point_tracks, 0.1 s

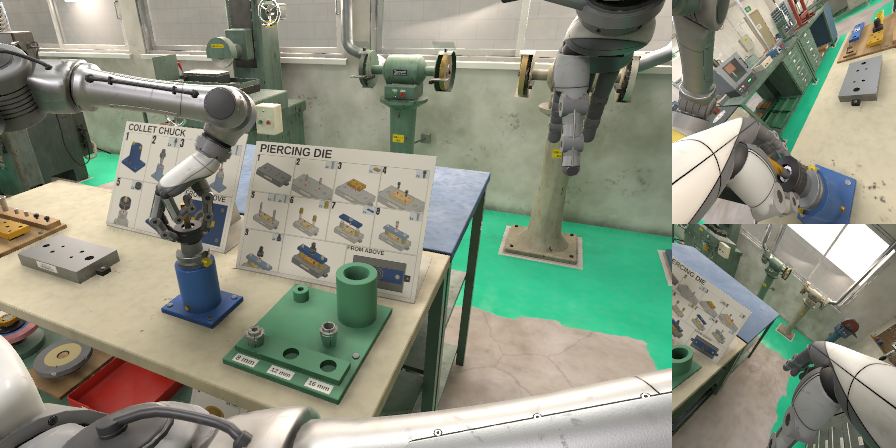R 253 -87 500, 3 90 44, 41 -41 82, 104, tips 9 -10 133, 25 112 135, 7 113 135, -11 113 131. L -276 8 838, 3 90 43, 88 -23 41, 44, tips 14 -20 134, 26 -80 136, 7 -80 136, -11 -47 60. Base. Camera 1400, -3 -90 -44
0: (586.0, 27.6, 0.448)
1: (562.6, 161.4, 0.450)
2: (562.1, 131.3, 0.551)
3: (0.009, -0.010, 0.133)
4: (0.025, 0.112, 0.135)
5: (0.007, 0.113, 0.135)
6: (-0.011, 0.113, 0.131)
10: (175.3, 165.5, 0.787)
11: (204.3, 223.2, 0.851)
12: (169.5, 231.0, 0.825)
13: (0.014, -0.020, 0.134)
14: (0.026, -0.080, 0.136)
15: (0.007, -0.080, 0.136)
16: (-0.011, -0.047, 0.060)
base: (0.000, 0.000, 0.000)

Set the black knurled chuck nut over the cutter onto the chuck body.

0: (585.9, 27.5, 0.448)
1: (562.5, 161.3, 0.450)
2: (562.1, 131.1, 0.551)
10: (175.5, 166.0, 0.786)
11: (204.4, 223.1, 0.853)
12: (169.6, 231.5, 0.825)
13: (0.014, -0.019, 0.134)
14: (0.026, -0.081, 0.136)
15: (0.007, -0.081, 0.136)
16: (-0.011, -0.046, 0.060)
